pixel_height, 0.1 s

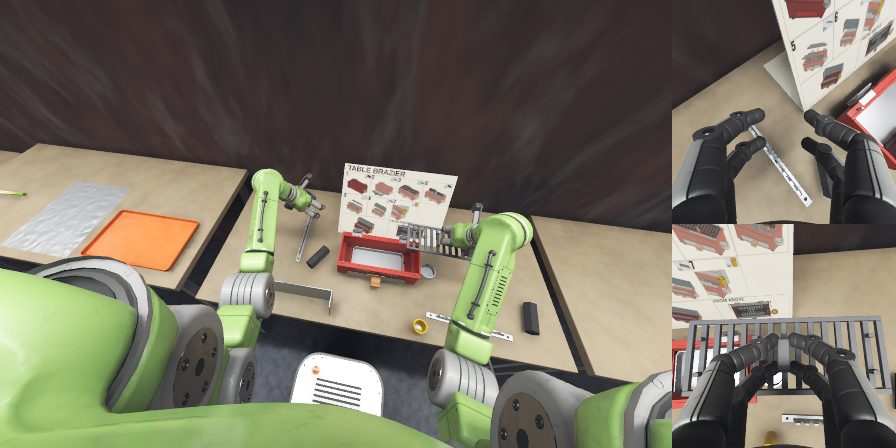R 372 606 374, 11 87 48, 97 0 -23, 7, tips 18 -12 146, 18 12 146, -18 12 146, -18 -12 146. L -80 655 551, 45 82 36, 63 -1 -78, 43, tips 19 30 146, 18 -29 147, -18 -29 147, -18 29 147. Base. Camera 815, 0 81 58, 100 0 0

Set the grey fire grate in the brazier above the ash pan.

R438236204501499500493t500524487i500467479m500469481r500533480 L314205160500500500499t500500500i500500500m500500500r500500500 B500500500
